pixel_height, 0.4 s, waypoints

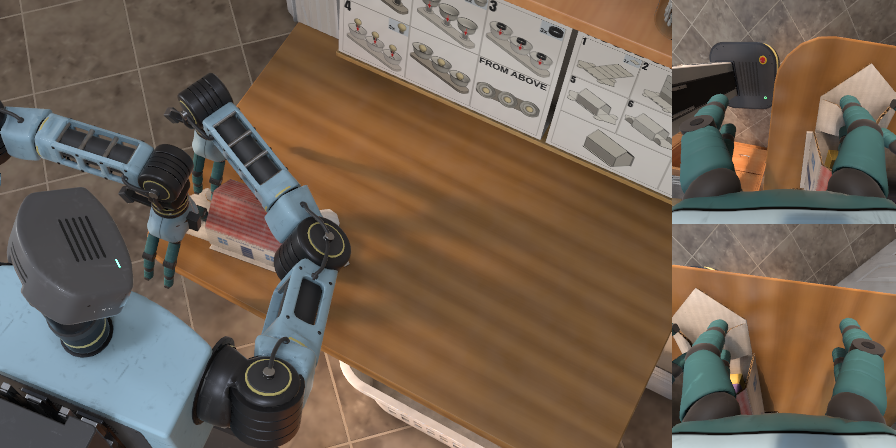R -273 1542 945, -3 99 11, 39 -9 92, 112, tips 18 -66 131, 19 66 131, -19 66 131, -19 -72 128. L -344 1542 776, -11 99 -6, 38 10 92, 112, tips 19 66 131, 19 -66 131, -19 -66 131, -19 74 128. Camera 1582, -4 88 47, 100 5 0

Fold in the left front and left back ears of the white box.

R222169017494499503500i500499500m500499501r500509505 L180247017506500497500t500500500r500489504
